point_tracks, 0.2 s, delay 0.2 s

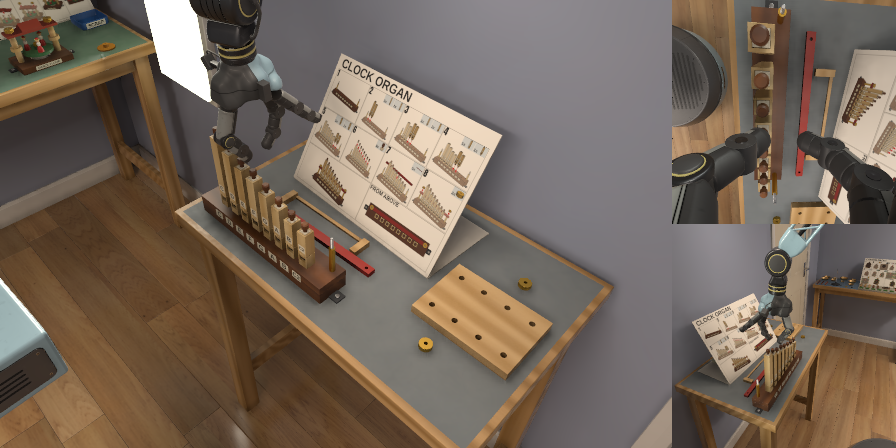R -146 -145 994, 5 69 72, 71 -53 46, 26, tips 0 -26 176, 30 123 158, 0 23 178, -30 122 159. Camera 796, 0 -73 -68
0: (243.7, 86.1, 0.907)
1: (245.3, 149.5, 0.983)
2: (264.7, 137.9, 1.004)
3: (0.000, -0.026, 0.176)
4: (0.030, 0.123, 0.158)
5: (0.000, 0.023, 0.178)
6: (-0.030, 0.122, 0.159)

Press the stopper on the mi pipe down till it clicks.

0: (236.4, 87.6, 0.929)
1: (238.4, 149.5, 1.004)
2: (257.7, 138.1, 1.025)
4: (0.030, 0.125, 0.156)
6: (-0.030, 0.126, 0.156)
